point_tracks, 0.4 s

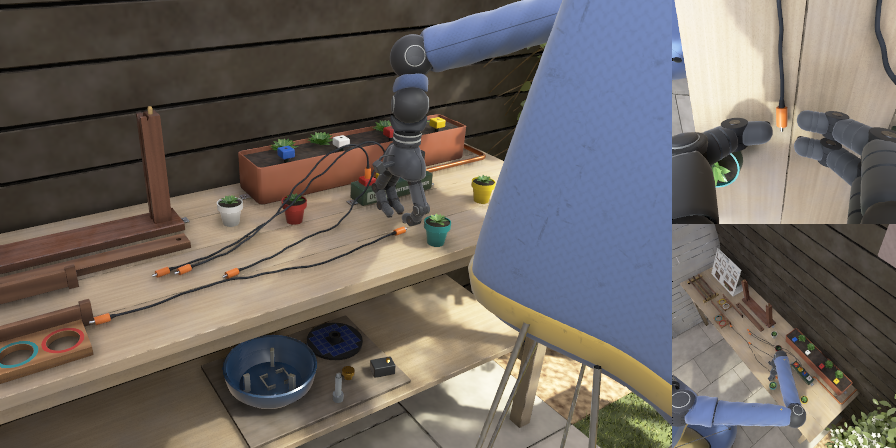R 145 -14 1409, -3 88 47, -53 -41 74, 23, tips 0 -23 158, 15 22 160, -15 22 160. Base. Camera 687, 2 -88 -47
0: (403.4, 167.8, 1.352)
1: (405.0, 220.7, 1.393)
2: (393.4, 213.0, 1.425)
3: (0.000, -0.023, 0.158)
4: (0.015, 0.022, 0.160)
5: (-0.015, 0.022, 0.160)
base: (0.000, 0.000, 0.000)

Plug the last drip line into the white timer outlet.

0: (397.8, 185.3, 1.362)
1: (399.8, 237.3, 1.403)
2: (388.3, 229.4, 1.435)
5: (-0.015, 0.023, 0.160)
